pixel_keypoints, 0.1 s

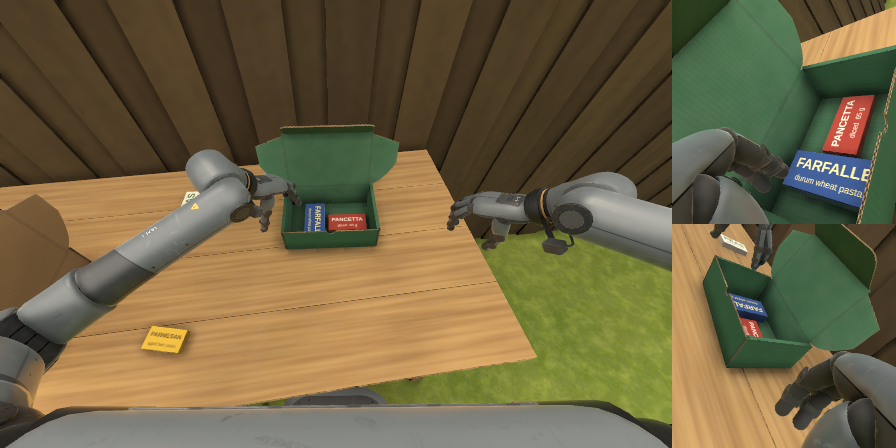R 298 21 591, -4 57 82, -72 -59 37, 63, tips 17 7 124, 27 87 125, 6 87 125, -16 87 121. L -141 -29 670, 0 60 80, -59 65 -48, 95, tips 17 9 123, 29 -103 125, 6 -103 125, -18 -103 121. Base. Head -1 53. Camera 640, 0 -60 -80

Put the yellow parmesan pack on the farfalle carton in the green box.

R662460500652532498615495502t500499500i500500500m500500500r500500500 L414440476405514480447473477t500502500i500499500m500498500r500498500 B500500500
